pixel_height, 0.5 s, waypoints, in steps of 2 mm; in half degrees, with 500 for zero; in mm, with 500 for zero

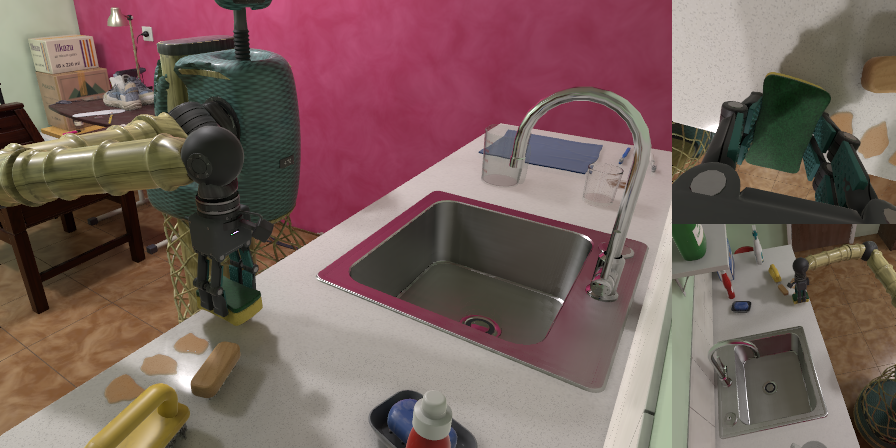R -169 466 676, 1 100 -1, -56 0 -83, 53. Camera 1429, 0 45 89, 100 -1 0

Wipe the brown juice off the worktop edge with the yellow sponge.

R223292480501502501499
